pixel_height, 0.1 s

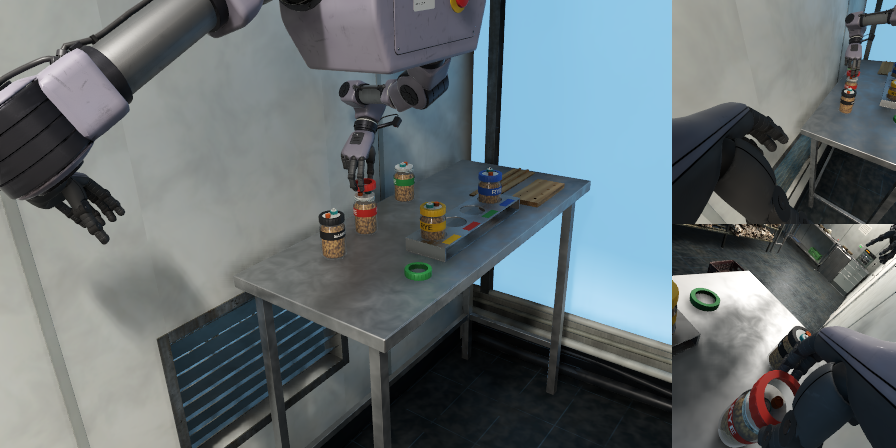R 43 538 1534, 1 100 0, -45 1 -89, 58, tips 15 11 124, 24 83 125, 5 84 125, -12 43 56, -28 40 51. L -409 365 913, 49 87 9, 16 2 -99, 87, tips 15 4 124, 25 -97 126, 5 -98 126, -15 -98 121, -38 -95 107. Base. Camera 687, -3 39 92, 100 7 0

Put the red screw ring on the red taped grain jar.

R363183146504500498485t502530495i499484498m500484497r500499501l500499501 L107222322500500500501t500500500i500500500m500500500r500500500l500500500 B500500500
